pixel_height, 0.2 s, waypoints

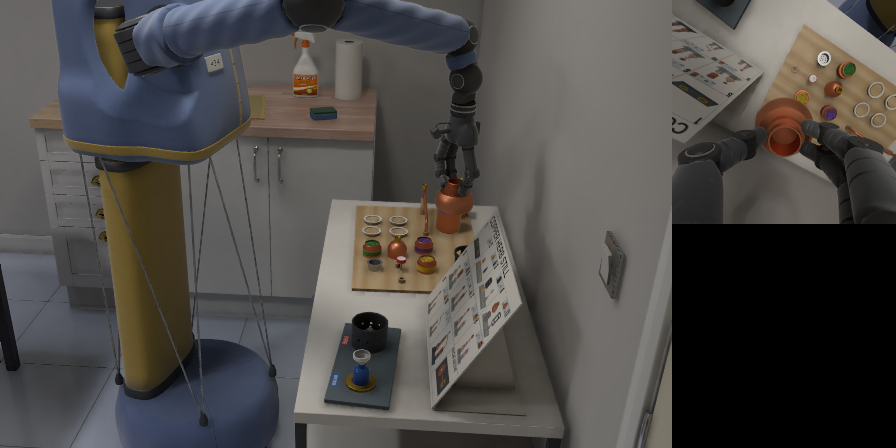R 309 714 1729, 0 100 0, -39 0 92, 42, tips 0 -33 176, 15 31 178, -15 31 178. Base. Camera 994, 1 43 90, 100 -2 0

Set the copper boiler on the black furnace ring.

R444195265500501500485t500525492i500481495m500482495 B500500500
